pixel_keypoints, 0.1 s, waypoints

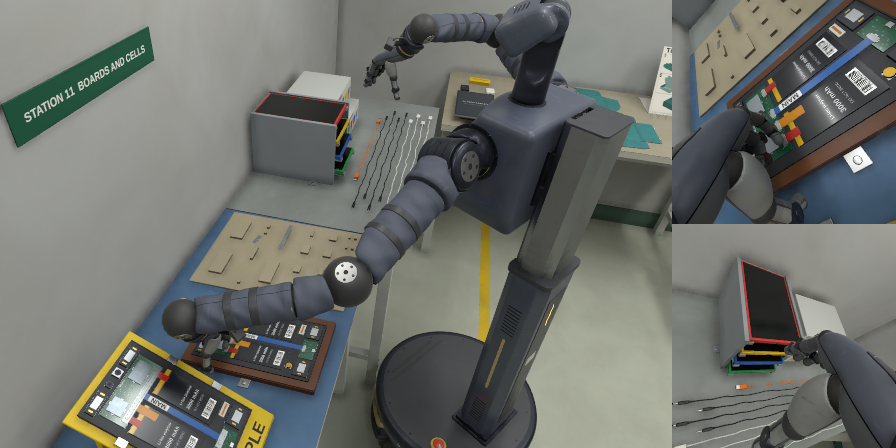R 133 -391 1469, -5 79 61, -67 -48 57, 96, tips 15 -12 123, 21 106 124, 4 106 125, -13 107 122, -28 104 102. L -259 293 1115, -8 86 51, -23 48 -85, 41, tips 15 -7 120, 16 -83 119, 6 -43 74, -10 -40 66, -21 -39 60. Base. Camera 957, 5 -79 -61

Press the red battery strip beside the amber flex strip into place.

R549236500560308500531289500 L381645512377724507390692512t500500500i499488503m500500500r500500499l499500500 B500500500
